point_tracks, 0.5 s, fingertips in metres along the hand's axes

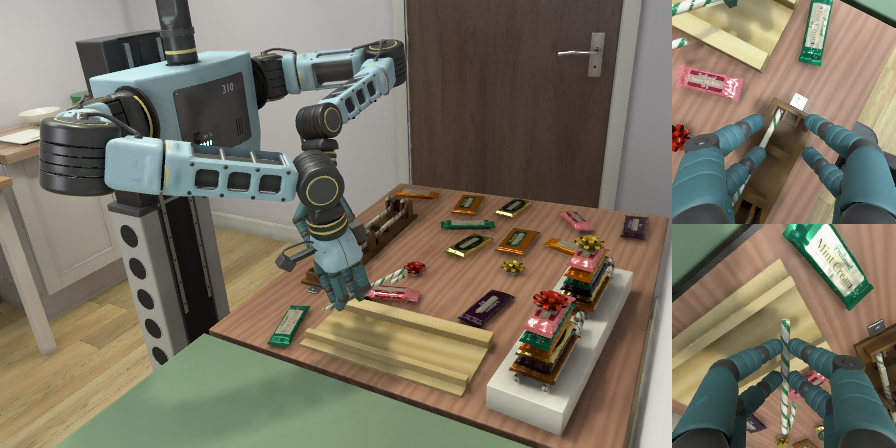R 17 116 903, 20 80 56, -45 -43 78, 3, tips 18 -8 131, 19 11 131, -19 10 131, -19 -9 131. L -20 28 1061, 5 100 5, -99 5 12, 37, tips 19 27 131, 19 -27 132, -19 -27 131, -19 27 131. Base. Camera 544, -8 -91 -41
0: (330.2, 235.8, 0.836)
1: (348.8, 298.3, 0.894)
2: (342.3, 290.9, 0.912)
3 thumb: (0.018, -0.008, 0.131)
4 index: (0.019, 0.011, 0.131)
5 middle: (-0.019, 0.010, 0.131)
6 ring: (-0.019, -0.009, 0.131)
10: (320.9, 174.6, 1.055)
11: (309.4, 238.6, 1.064)
12: (339.3, 237.3, 1.057)
13 thumb: (0.019, 0.027, 0.131)
14 index: (0.019, -0.027, 0.132)
15 middle: (-0.019, -0.027, 0.131)
16 ring: (-0.019, 0.027, 0.131)
base: (0.000, 0.000, 0.000)

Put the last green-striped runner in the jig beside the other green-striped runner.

0: (294.3, 233.7, 0.808)
1: (305.7, 249.8, 0.924)
2: (304.5, 237.9, 0.927)
3 thumb: (0.018, 0.000, 0.127)
4 index: (0.019, -0.003, 0.125)
5 middle: (-0.019, -0.002, 0.125)
6 ring: (-0.019, 0.003, 0.125)
10: (332.9, 179.6, 1.070)
11: (320.6, 229.7, 0.994)
12: (346.0, 238.7, 1.023)
14 index: (0.019, -0.026, 0.132)
